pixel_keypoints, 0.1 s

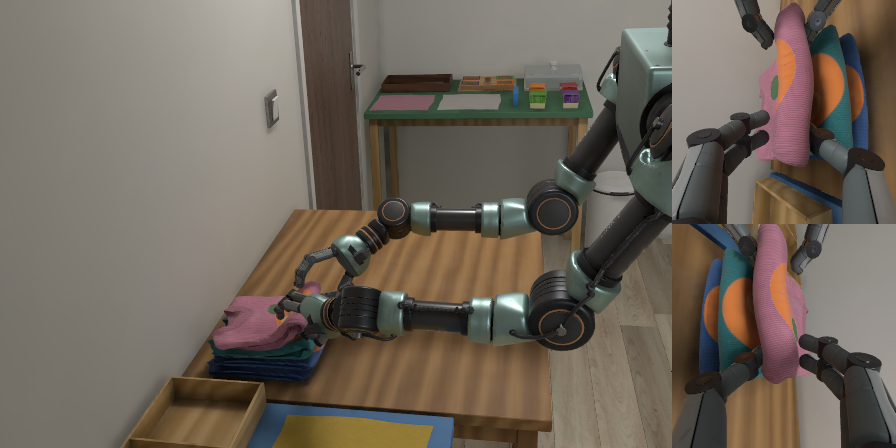R -56 134 1571, -76 62 -17, -59 -78 -21, 30, tips 0 -24 146, 12 23 147, -12 23 147. L -80 184 1466, -52 18 84, 59 78 20, 30, tips 0 24 145, 12 -23 147, -12 -23 147. Base. Camera 861, -7 -92 -39

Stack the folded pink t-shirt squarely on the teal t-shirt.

R521542499484609499471585500t500500500i500500500m500500500 L494635497470656497455629498t500500500i500499500m500500500 B500500500
